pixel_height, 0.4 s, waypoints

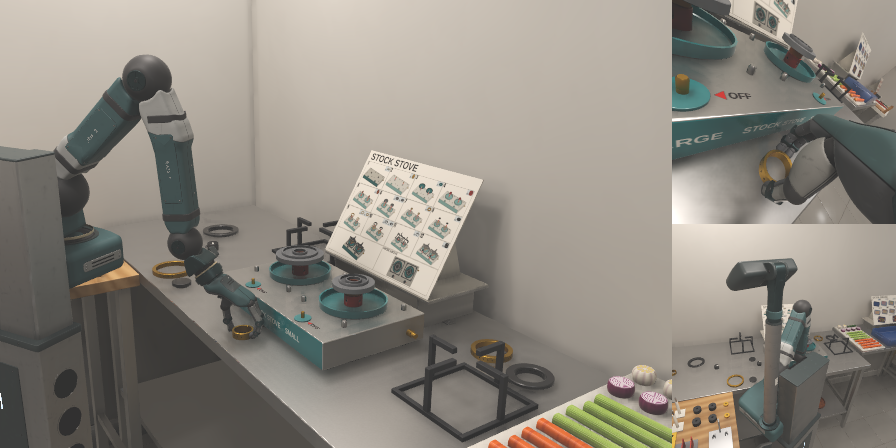R -203 676 1416, 6 99 13, 92 0 -40, 45, tips 15 16 124, 24 75 126, 6 75 125. Base. Camera 695, 0 29 96, 100 -1 0

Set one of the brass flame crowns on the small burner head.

R242327018500500500484t500511499i499496499m500496499 B500500500
